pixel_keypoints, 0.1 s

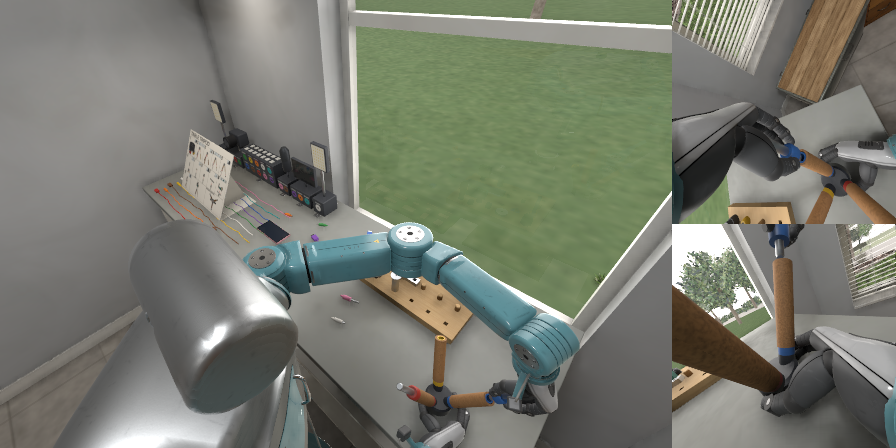R 254 434 772, 8 -33 94, 100 -1 -9, 60, tips 15 9 124, 24 85 125, 6 84 125. L 329 339 614, -33 51 79, -87 -49 -5, 19, tips 16 -30 124, 25 -63 125, 6 -64 125. Base. Camera 863, -6 -76 -65

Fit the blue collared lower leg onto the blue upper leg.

R614832500588759499615761501t501517499i499492500m499491498 L719750501660752502670761501t501481494i498509497m500509496
